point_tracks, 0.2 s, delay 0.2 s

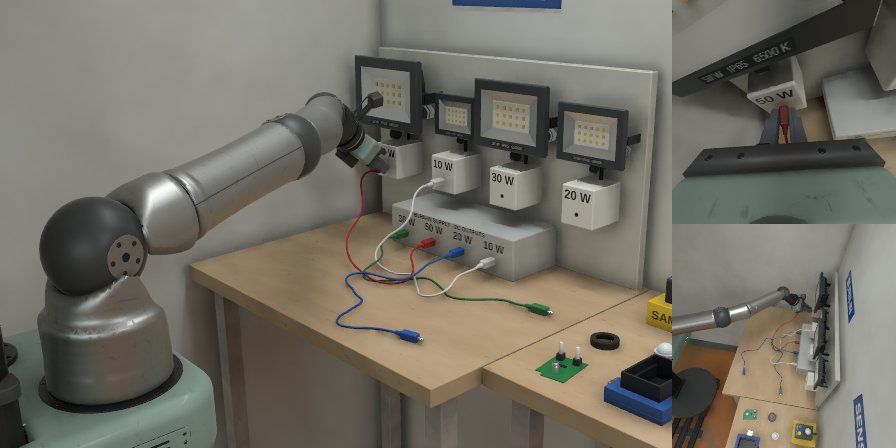R 90 -123 1772, 50 38 78, 60 50 -63, 13. Base. Camera 573, -4 -95 -30
0: (350.4, 137.3, 1.679)
1: (373.8, 160.1, 1.782)
2: (383.8, 167.4, 1.761)
base: (0.000, 0.000, 0.000)

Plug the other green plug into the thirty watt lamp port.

0: (349.9, 137.6, 1.679)
1: (370.3, 157.8, 1.789)
2: (386.7, 169.7, 1.756)
